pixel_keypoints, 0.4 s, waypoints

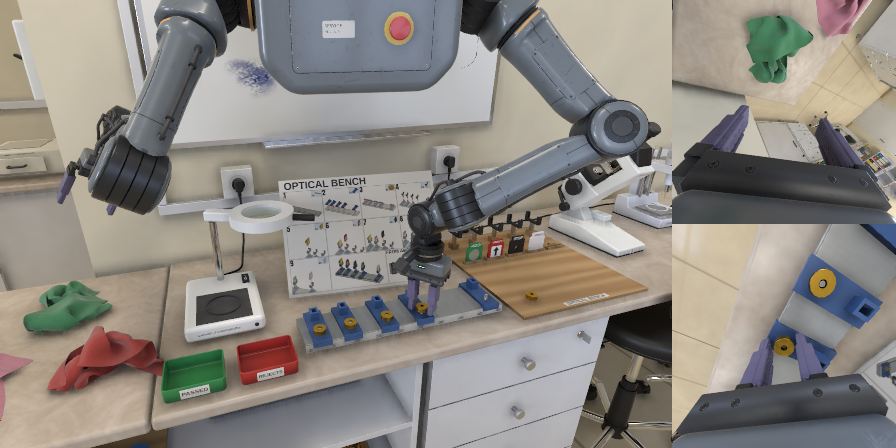R 191 179 891, 1 92 39, -83 -21 52, 34. L -577 -49 936, -55 80 24, -66 -23 -72, 94. Base. Camera 562, -2 -92 -39

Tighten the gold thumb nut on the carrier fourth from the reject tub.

R588547499595616523574622475 L273402500 B500500500
